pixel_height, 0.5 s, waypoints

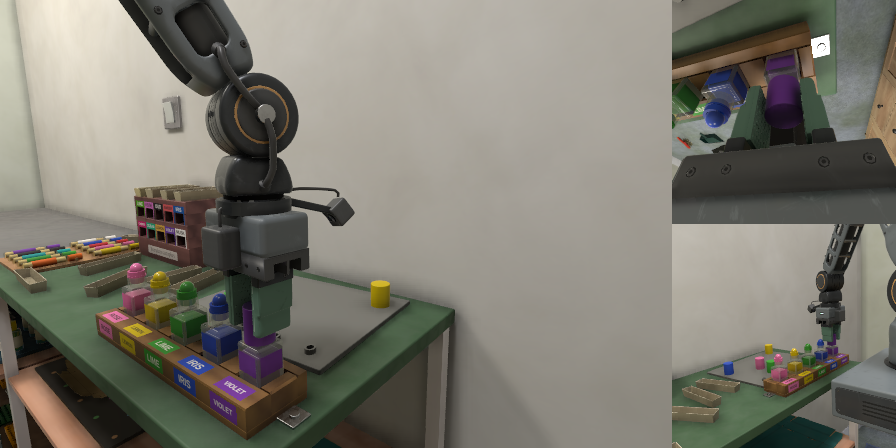R -78 154 360, 0 100 0, 73 0 -68, 31. Base. Camera 250, 0 18 98, 100 1 0

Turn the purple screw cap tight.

R259312095500513500515
